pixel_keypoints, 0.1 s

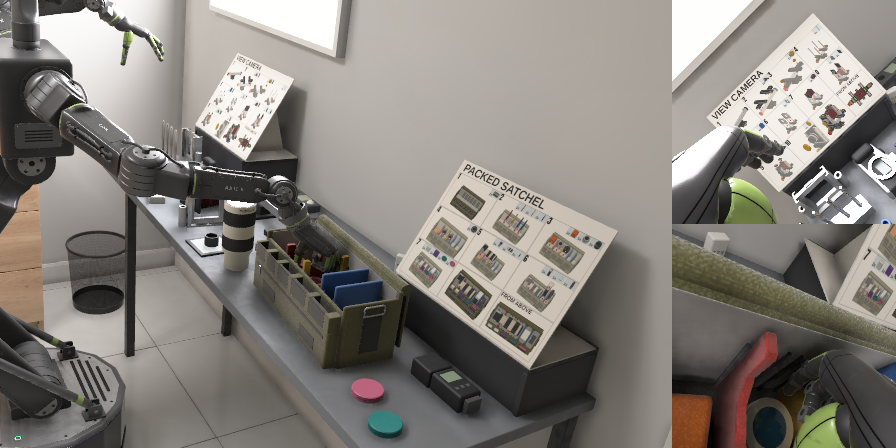R -48 117 1634, -16 91 39, 99 15 5, 45, tips 15 6 124, 15 87 125, 6 44 74, -10 41 62, -22 40 57. L -617 -523 2234, 3 89 45, -93 20 -32, 96, tips 15 12 123, 21 -106 124, 4 -106 125, -13 -107 122, -28 -104 102. Base. Camera 814, 12 -92 -38

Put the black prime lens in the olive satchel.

R488480490465547490495554490t500500500i500500500m500500500r500500501l500500501 L301196500288257500325251500t500500500 B500500500
